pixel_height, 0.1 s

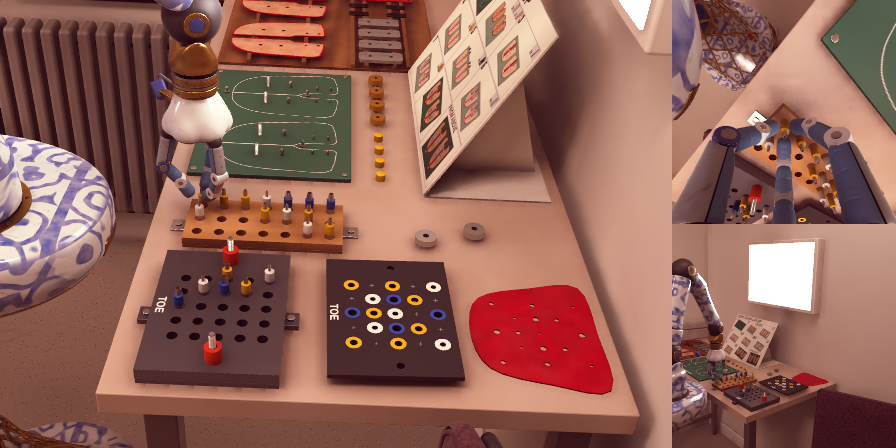R -159 655 993, 0 100 0, 98 0 21, 16, tips 0 -16 146, 14 8 147, -14 8 147. Base. Camera 702, 3 58 81, 100 -4 0

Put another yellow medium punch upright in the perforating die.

R200191039500500500499t500500500i500500500m500500500 B500500500
